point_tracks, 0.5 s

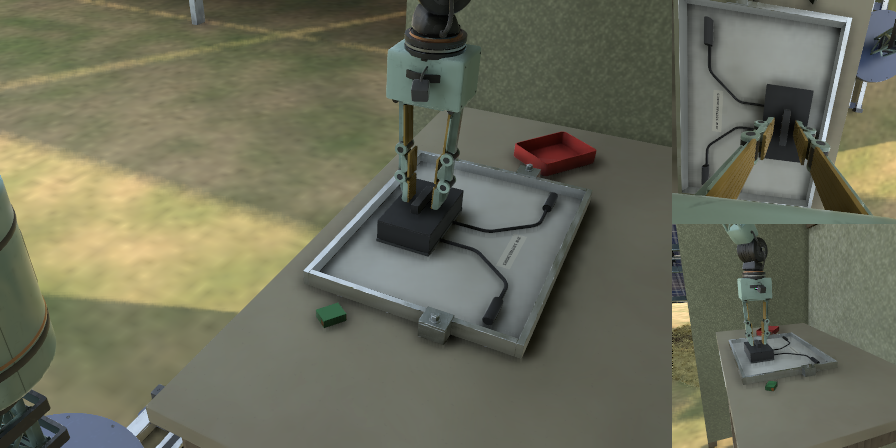R 147 -58 1091, 1 83 56, -88 -26 40, 40. Base. Camera 635, -1 -83 -56
0: (428.2, 121.8, 1.024)
1: (440.1, 192.3, 1.079)
2: (406.6, 183.6, 1.103)
base: (0.000, 0.000, 0.000)

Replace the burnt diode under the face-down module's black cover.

0: (427.2, 125.3, 1.026)
1: (428.0, 192.4, 1.089)
2: (416.8, 189.5, 1.098)
